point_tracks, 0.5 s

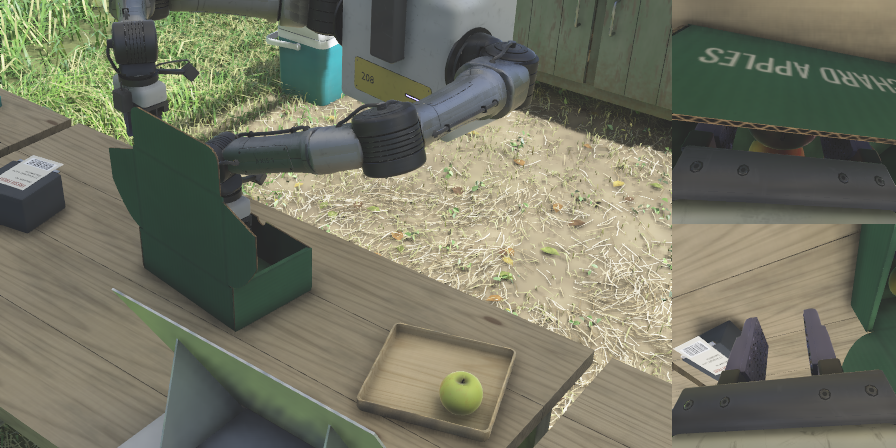R -348 -168 1862, -1 84 54, 70 39 -60, 36. L -198 35 1833, -1 84 54, 70 39 -60, 74. Base. Camera 1846, 1 -84 -54
0: (136.9, 69.4, 1.797)
1: (134.1, 125.3, 1.879)
2: (152.3, 135.9, 1.845)
10: (220.5, 184.6, 1.769)
11: (240.8, 253.4, 1.805)
12: (207.4, 232.4, 1.861)
base: (0.000, 0.000, 0.000)

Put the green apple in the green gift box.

0: (136.9, 69.5, 1.797)
1: (134.1, 125.3, 1.879)
2: (152.3, 135.9, 1.845)
10: (220.7, 170.7, 1.755)
11: (241.5, 240.6, 1.791)
12: (207.2, 219.4, 1.848)
